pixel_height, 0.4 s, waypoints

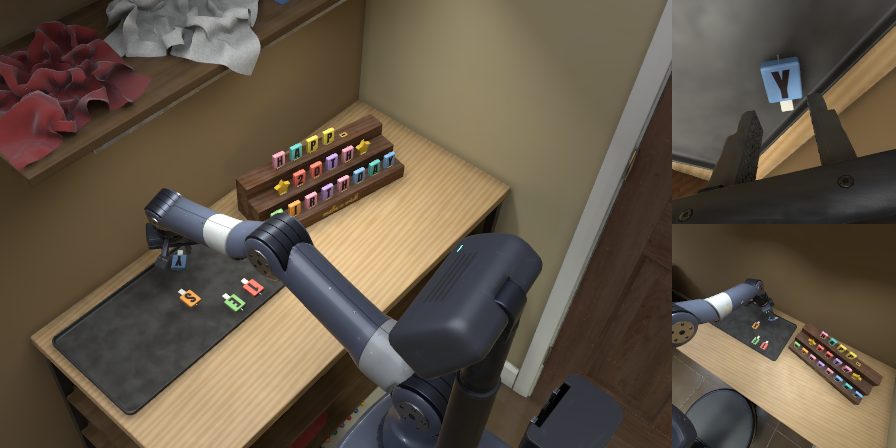R -314 1401 1165, -5 95 31, -98 1 -17, 38. Base. Camera 1461, 3 74 67, 100 -4 0

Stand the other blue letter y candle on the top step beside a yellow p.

R177253044504518501500
